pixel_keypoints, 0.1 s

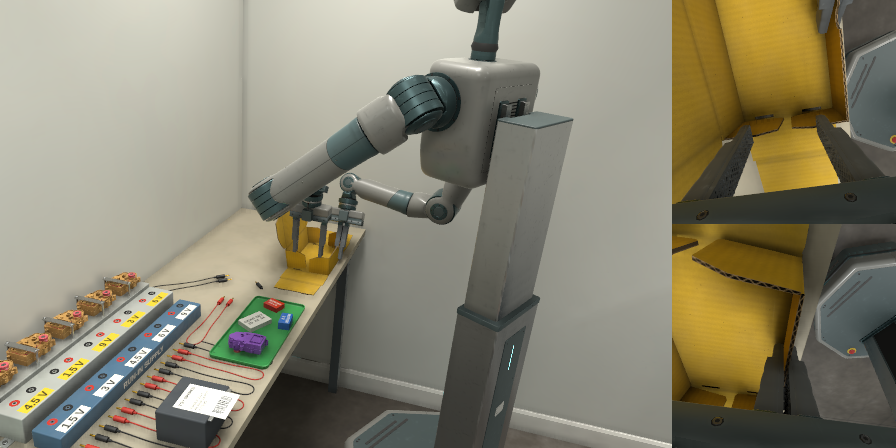R 8 112 1953, -18 98 -4, 96 17 -22, 3. L -93 88 1839, -9 92 39, 95 19 -23, 78. Base. Camera 860, 7 -92 -38

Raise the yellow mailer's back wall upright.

R507499501499548501502549502 L475491502486545501459536501 B500500500
